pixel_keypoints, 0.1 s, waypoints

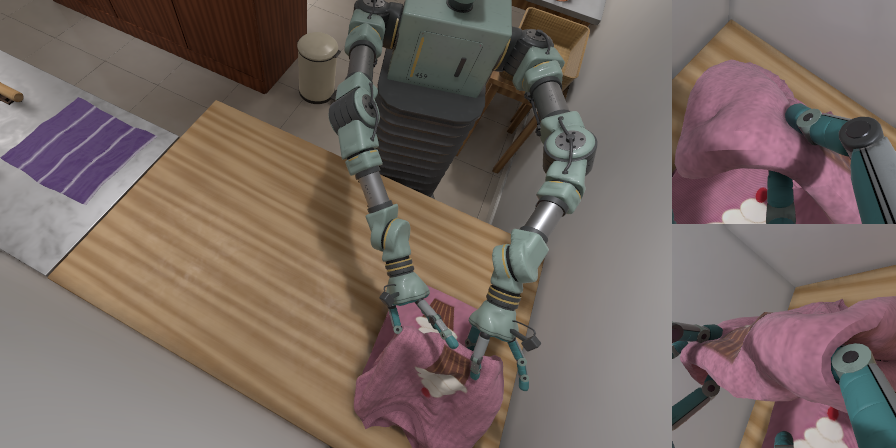R 179 252 750, 25 96 -11, -39 20 90, 123, tips 0 -104 134, 1 1 142, -89 51 135. L 292 303 730, -25 96 15, -64 -5 -77, 59, tips 0 10 147, 79 -46 142, -7 -9 147. Base. Camera 1003, 7 -45 -89

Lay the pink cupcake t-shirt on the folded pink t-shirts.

R568594500604682505565672497t500500500i500500500m500500500 L658639500635725508645712493t500496498i500500500m502505498
